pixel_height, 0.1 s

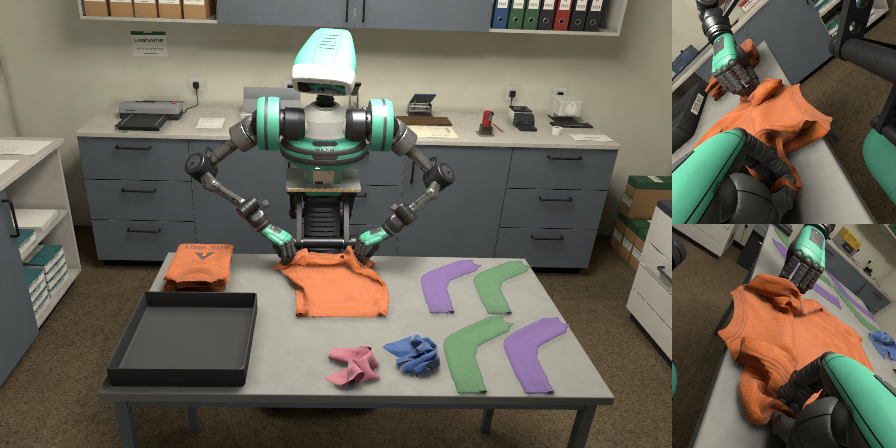R -148 992 1744, 10 99 -3, 96 -10 -26, 0, tips 17 44 122, 22 61 126, 4 59 125, -13 54 121, -28 56 109. L 137 993 1762, -11 99 -1, 99 11 5, 0, tips 16 -47 120, 21 -60 125, 4 -58 125, -13 -54 122, -28 -56 109. Base. Camera 1012, 1 44 90, 100 -3 0

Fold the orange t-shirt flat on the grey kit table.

R282254035500500500499t502521490i498481493m500491496r500500500l500499500 L366254035t503482491i499516494m500507497r500500500l500499500 B500500500
